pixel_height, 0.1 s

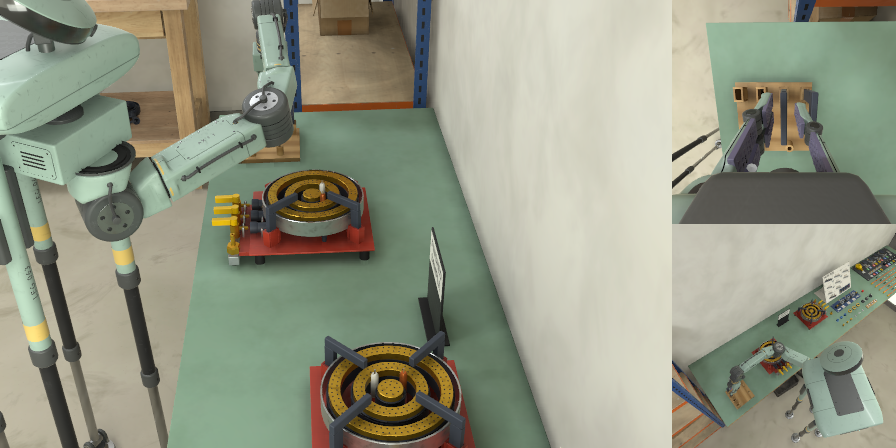R -173 869 1907, -1 96 29, 100 0 4, 28. Base. Camera 1005, -1 56 83, 100 1 0

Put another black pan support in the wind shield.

R272093135500500500500 B500500500
